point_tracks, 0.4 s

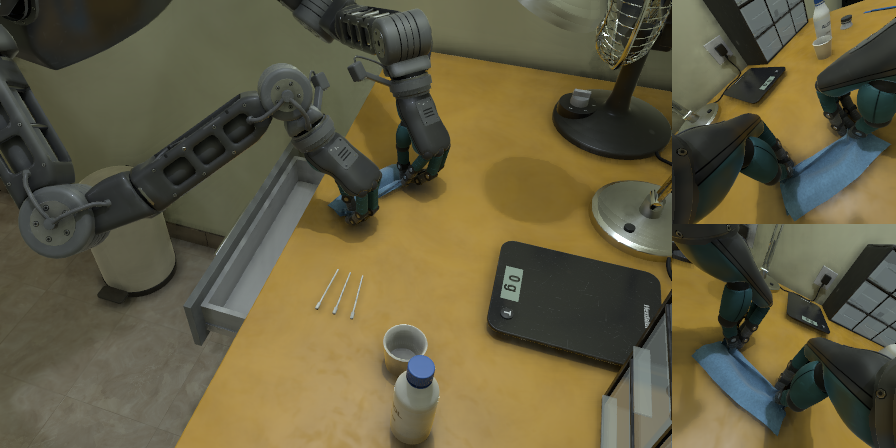R 33 -28 934, 4 63 77, 84 40 -37, 0, tips 15 39 124, 21 53 126, 4 52 125, -13 50 122. L 118 -79 980, -16 66 73, -60 -65 46, 0, tips 16 -42 124, 21 -51 126, 4 -51 125, -13 -50 122. Base. Camera 1561, 0 -70 -71
0: (354.7, 150.1, 0.841)
1: (350.7, 203.1, 0.937)
2: (361.5, 208.0, 0.930)
3: (0.015, 0.039, 0.124)
4: (0.021, 0.053, 0.126)
5: (0.004, 0.052, 0.125)
6: (-0.013, 0.050, 0.122)
10: (426.3, 118.1, 0.892)
11: (402.4, 171.7, 0.984)
12: (410.4, 179.1, 0.975)
13: (0.016, -0.042, 0.124)
14: (0.021, -0.051, 0.126)
15: (0.004, -0.051, 0.125)
16: (-0.013, -0.050, 0.122)
base: (0.000, 0.000, 0.000)

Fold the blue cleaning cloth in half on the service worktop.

0: (355.1, 132.6, 0.819)
1: (342.8, 185.6, 0.920)
2: (371.1, 196.0, 0.904)
3: (0.015, 0.025, 0.124)
4: (0.021, 0.069, 0.125)
5: (0.004, 0.068, 0.126)
6: (-0.012, 0.068, 0.122)
10: (429.8, 95.4, 0.880)
11: (401.5, 150.7, 0.975)
12: (423.3, 166.6, 0.952)
13: (0.015, -0.025, 0.125)
14: (0.021, -0.069, 0.126)
15: (0.004, -0.069, 0.126)
16: (-0.012, -0.067, 0.121)
